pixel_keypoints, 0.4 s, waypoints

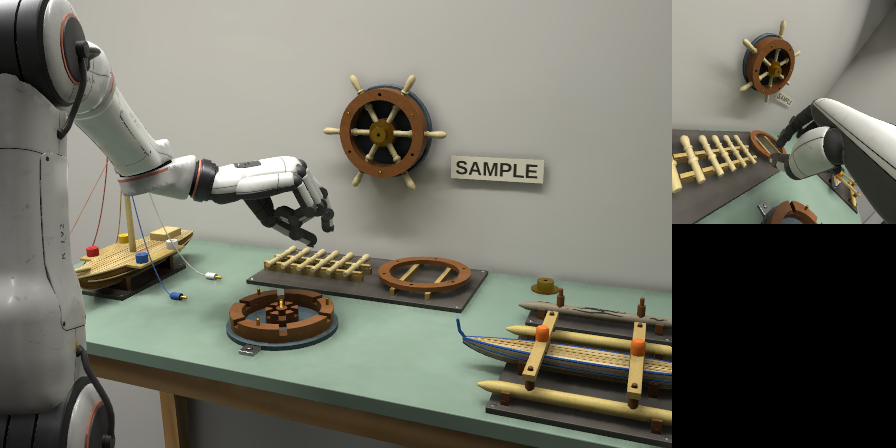R -35 14 1156, 57 73 37, 78 -62 1, 0, tips 30 54 177, 30 89 178, 8 51 103, -13 47 96, -28 48 88. Base. Camera 436, -3 -96 -27

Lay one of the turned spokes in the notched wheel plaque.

R425421564445517555456512552t500501500i500500500r499500499l501501500 B500500500
